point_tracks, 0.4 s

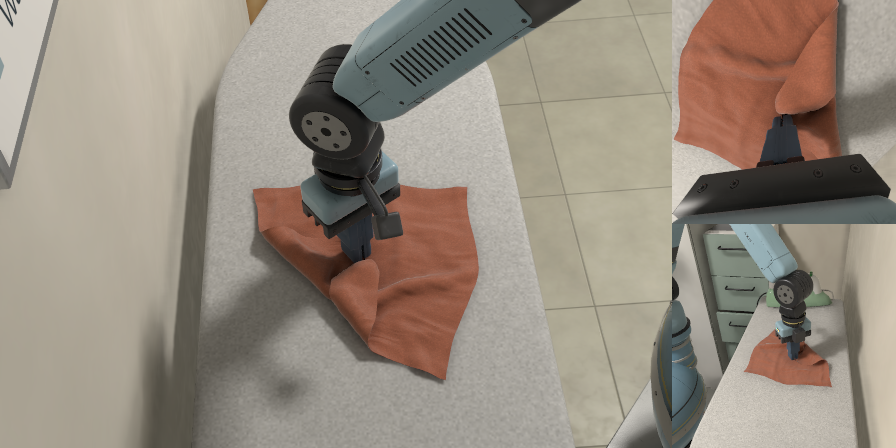R 23 25 1023, 7 63 78, -81 49 -32, 2. Camera 1704, -7 -63 -77
0: (348.3, 174.2, 0.930)
1: (362.6, 240.1, 1.026)
2: (347.2, 249.7, 1.019)

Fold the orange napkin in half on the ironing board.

0: (341.8, 159.9, 0.908)
1: (356.3, 229.1, 1.004)
2: (341.8, 238.0, 0.998)
